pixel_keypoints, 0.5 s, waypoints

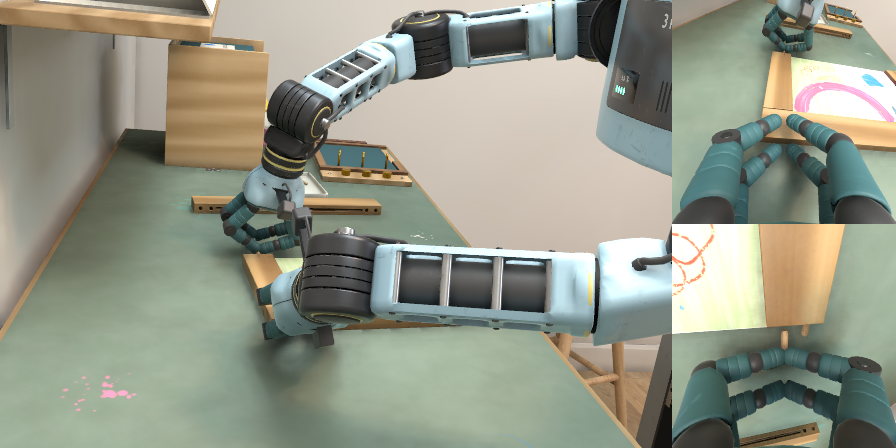R -118 38 1112, -32 85 42, -92 -17 -36, 0, tips 19 -6 109, 19 7 109, -19 6 108, -19 -5 109. L -43 99 869, -22 23 95, 96 -13 25, 4, tips 19 10 131, 19 -10 131, -19 -10 131, -19 10 131. Base. Camera 396, 10 -95 -31

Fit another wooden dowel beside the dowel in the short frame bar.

R442429497425539497412536497t500504497i500493494m500495496r500506496 L481608500469629499453633501t500500499i500500500m500495501r500500499 B500500500
